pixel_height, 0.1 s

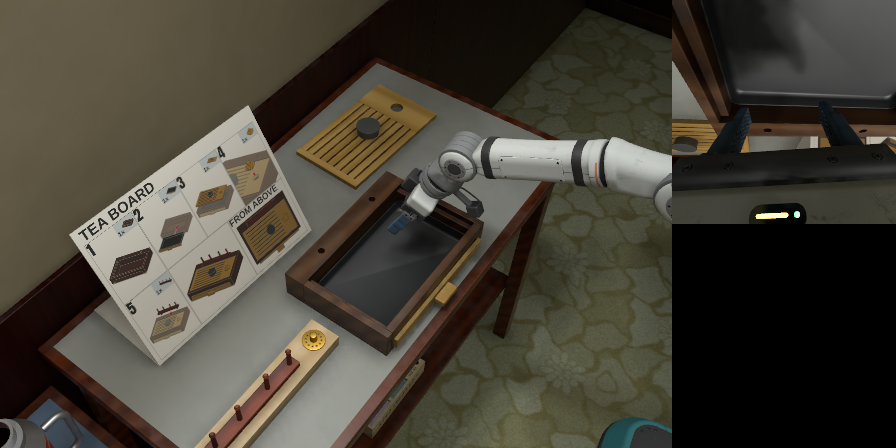R 122 1130 984, -41 89 20, -45 -1 -89, 76. Base. Camera 1224, -1 76 65, 100 1 0

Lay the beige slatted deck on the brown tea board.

R390199092502495503503 B500500500
